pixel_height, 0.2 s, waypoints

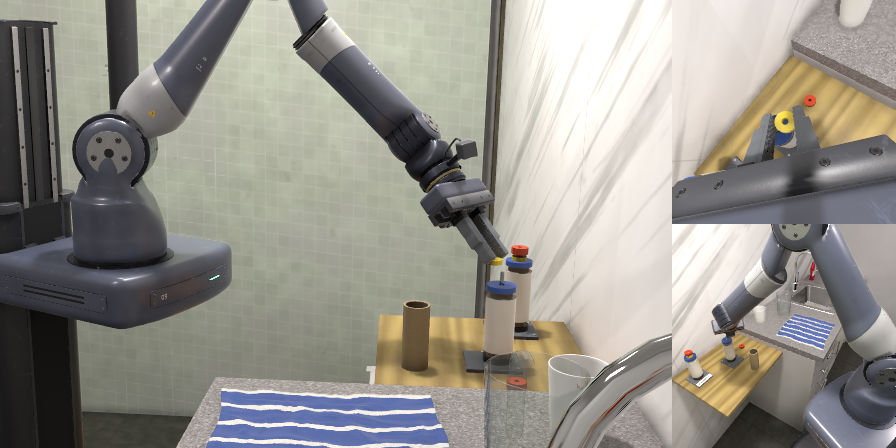R 238 296 1168, 51 71 -49, -69 0 -72, 23. Base. Camera 476, 0 21 98, 100 -1 0

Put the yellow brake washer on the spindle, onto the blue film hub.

R499255173500500500491 B500500500
